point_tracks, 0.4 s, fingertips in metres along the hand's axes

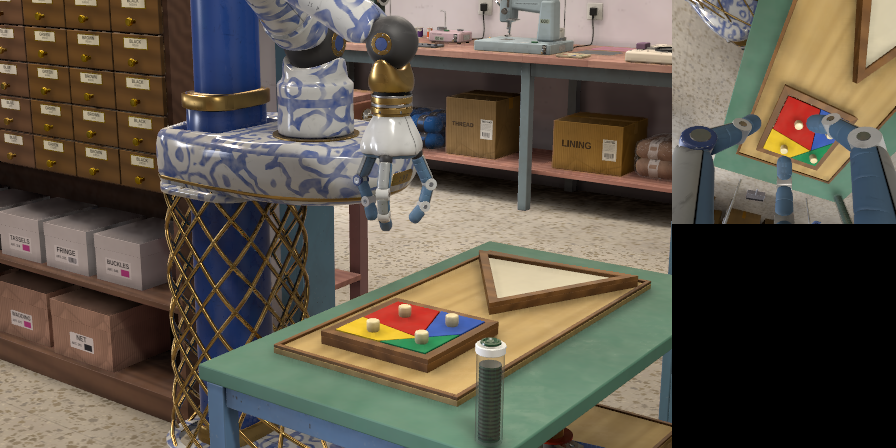R 81 -13 1645, 0 97 24, 72 16 -68, 56, tips 0 -36 147, 31 18 147, -31 18 147. Base. Camera 578, -1 -97 -26
0: (390.6, 132.9, 1.616)
1: (370.9, 209.8, 1.670)
2: (409.6, 218.0, 1.619)
3 thumb: (0.000, -0.036, 0.147)
4 index: (0.031, 0.018, 0.147)
5 middle: (-0.031, 0.018, 0.147)
base: (0.000, 0.000, 0.000)

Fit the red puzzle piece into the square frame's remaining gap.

0: (388.8, 126.1, 1.620)
1: (369.2, 202.8, 1.675)
2: (407.7, 211.0, 1.624)
5 middle: (-0.030, 0.018, 0.147)
